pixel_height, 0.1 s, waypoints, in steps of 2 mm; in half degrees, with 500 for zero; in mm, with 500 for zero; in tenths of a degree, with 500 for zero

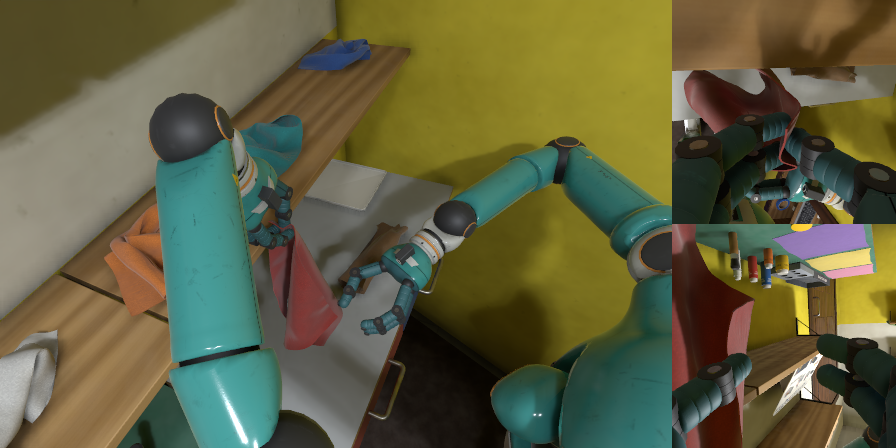R -6 575 359, -76 26 -60, 62 -1 -79, 43, tips 0 -31 145, 12 30 147, -12 30 147. L -111 413 404, 17 92 35, 41 -39 83, 0, tips 0 8 145, 12 -3 146, -12 -3 148. Base. Camera 1659, -5 71 70, 100 7 0

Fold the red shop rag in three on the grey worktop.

R357311542500500500501t500500500i500500500m500500500 L280227623t500487494i500508496m500512494 B500500500
